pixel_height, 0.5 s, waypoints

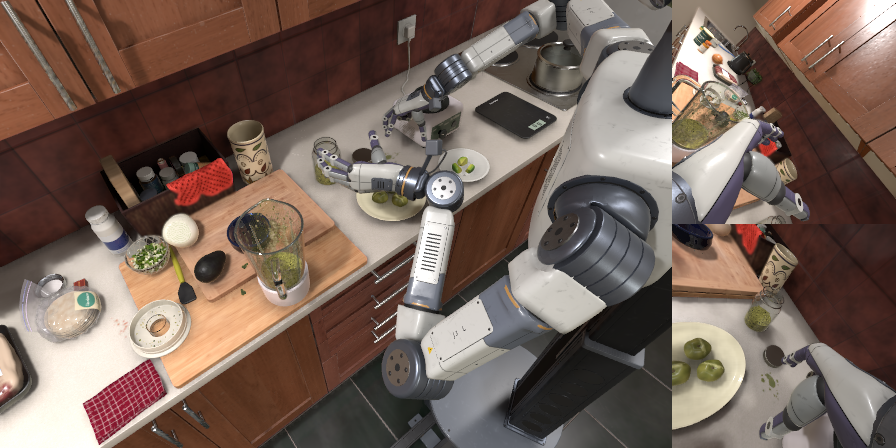R 149 752 955, 0 100 0, -93 0 37, 93, tips 15 -8 124, 23 98 127, 6 102 125, -10 40 66, -21 39 59. L -13 544 665, -43 -3 90, 90 -2 43, 96, tips 15 12 123, 21 -106 124, 4 -107 125, -12 -107 121, -28 -105 102. Base. Camera 882, -5 77 64, 100 7 0

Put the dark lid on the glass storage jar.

R373134104500514500499t500500500i500504499m500500500r500500500l500500499 L328159193477531497499t501500500i500499500r500500500l500500500 B500500500
